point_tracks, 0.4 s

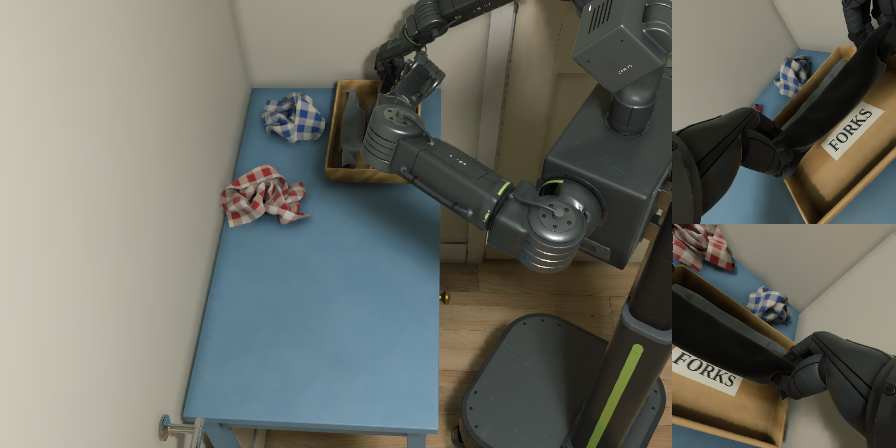R 132 -344 1836, 12 61 78, -95 -16 27, 0, tips 14 38 102, 18 51 106, 4 50 105, -10 45 103, -23 47 92. L 115 -209 1734, 16 61 77, 95 10 -28, 0, tips 15 -39 101, 18 -52 105, 4 -48 104, -10 -46 103, -23 -47 92. Base. Camera 2154, -8 -60 -79
0: (387.3, 36.9, 1.742)
1: (395.1, 77.9, 1.833)
2: (386.8, 77.0, 1.838)
3: (0.014, 0.038, 0.102)
4: (0.018, 0.051, 0.106)
5: (0.004, 0.050, 0.105)
6: (-0.010, 0.045, 0.103)
7: (-0.023, 0.047, 0.092)
10: (380.1, 89.2, 1.641)
11: (390.7, 129.6, 1.731)
12: (382.0, 129.0, 1.736)
13: (0.015, -0.039, 0.101)
14: (0.018, -0.052, 0.105)
15: (0.004, -0.048, 0.104)
16: (-0.010, -0.046, 0.103)
17: (-0.023, -0.047, 0.092)
base: (0.000, 0.000, 0.000)

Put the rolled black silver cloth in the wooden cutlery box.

0: (388.6, 44.3, 1.759)
1: (396.3, 84.5, 1.850)
2: (388.1, 83.6, 1.856)
3: (0.014, 0.050, 0.096)
4: (0.017, 0.039, 0.101)
5: (0.004, 0.046, 0.103)
10: (381.7, 96.4, 1.658)
11: (391.7, 136.1, 1.748)
12: (383.0, 135.5, 1.754)
13: (0.015, -0.049, 0.097)
14: (0.017, -0.041, 0.101)
15: (0.003, -0.046, 0.103)
